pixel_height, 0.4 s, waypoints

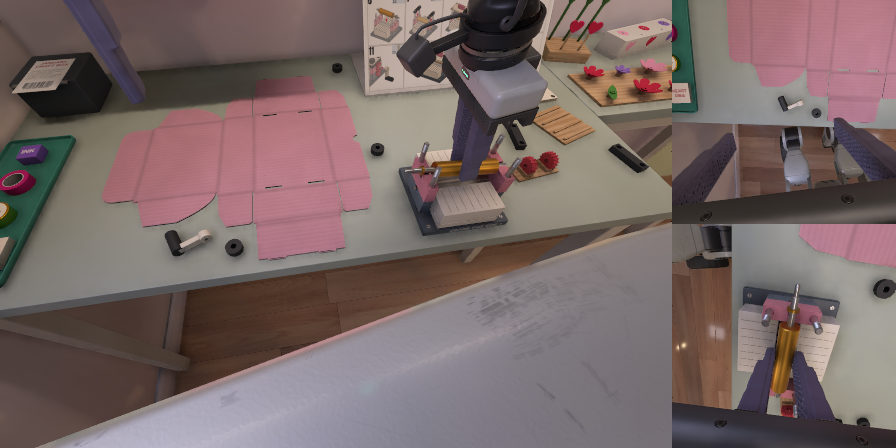R 192 308 307, 21 98 4, -16 0 99, 23. L -244 141 214, 0 100 0, 94 0 33, 128. Base. Head -20 57. Camera 387, 0 84 55, 100 0 0

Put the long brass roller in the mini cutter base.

R463165075499500500477 L040099245 B500500500
